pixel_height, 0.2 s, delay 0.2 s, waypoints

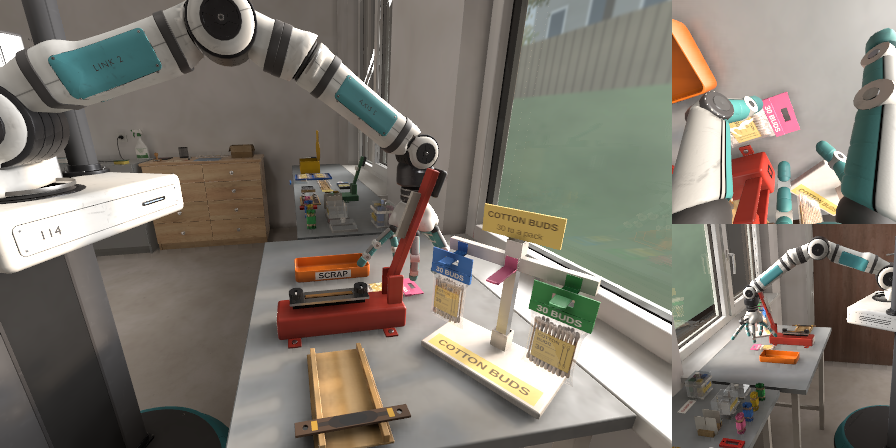R 167 317 649, 1 100 -1, 46 -1 -89, 88, tips 0 -52 147, 112 -37 129, 30 42 147, -30 42 147, -113 -37 129. Base. Camera 386, -1 32 95, 100 2 0

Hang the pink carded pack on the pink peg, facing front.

R408268054500499501501t500500500i499501501m500500500r500500500l500500500 B501500500
